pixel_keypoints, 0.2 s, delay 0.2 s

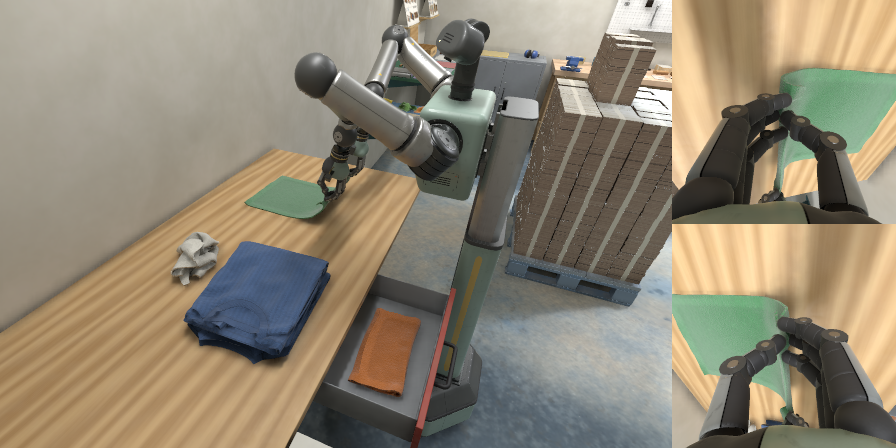R 51 -205 1506, -24 75 61, 90 41 -16, 1, tips 0 -7 144, 23 2 144, 0 12 148, -23 3 144. L -26 -102 1350, -23 76 61, -90 -41 17, 0, tips 0 5 143, 23 -1 144, 0 -13 149, -23 0 144. Base. Camera 1635, 3 -83 -55

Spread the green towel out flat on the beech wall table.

R528395506519435505522436506t500509496i500500500m500489496r500500501 L509428507499470506504474505t500492496i500500500m500513495r500500500 B500500500
